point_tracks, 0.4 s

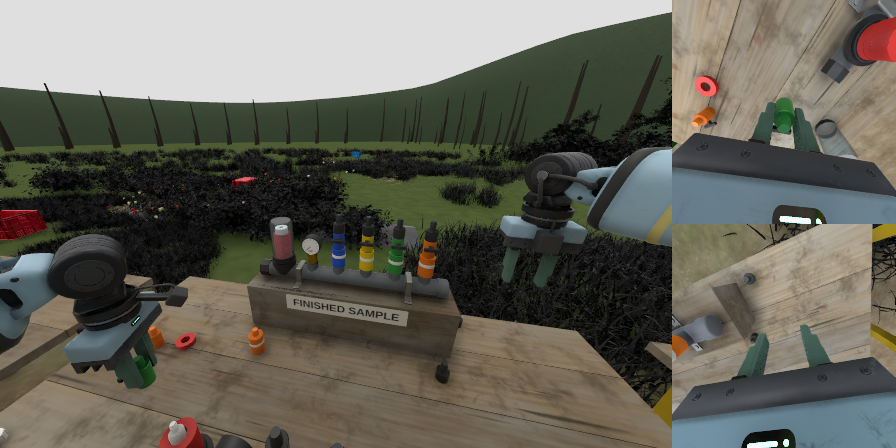R 382 108 457, 1 93 36, 95 11 -30, 45. L -332 249 383, 0 93 37, 11 37 -92, 25. Base. Camera 498, 0 -93 -37
0: (541.2, 221.1, 0.413)
1: (503.4, 273.3, 0.467)
2: (541.7, 279.0, 0.447)
10: (114.5, 314.3, 0.338)
11: (130.7, 382.5, 0.362)
12: (149.1, 356.7, 0.403)
base: (0.000, 0.000, 0.000)

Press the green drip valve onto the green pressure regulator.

0: (541.4, 220.8, 0.413)
1: (503.4, 273.1, 0.466)
2: (541.8, 278.8, 0.447)
10: (174.5, 299.4, 0.313)
11: (194.3, 365.3, 0.349)
12: (195.8, 354.5, 0.366)
